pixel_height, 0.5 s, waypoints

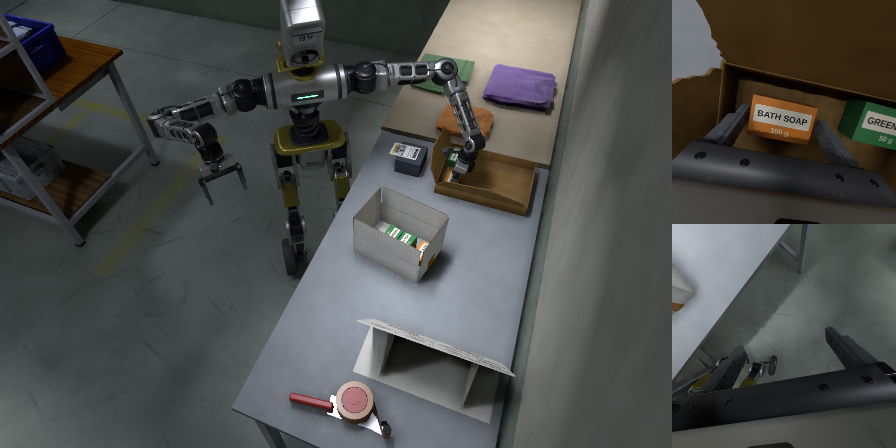R -401 1104 1040, 17 94 -29, -86 0 -51, 110. L 425 1377 1348, -22 97 10, 40 0 92, 92. Base. Camera 1411, -3 77 63, 100 4 0

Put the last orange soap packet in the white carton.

R227193307 L452178028500500500480 B500500500
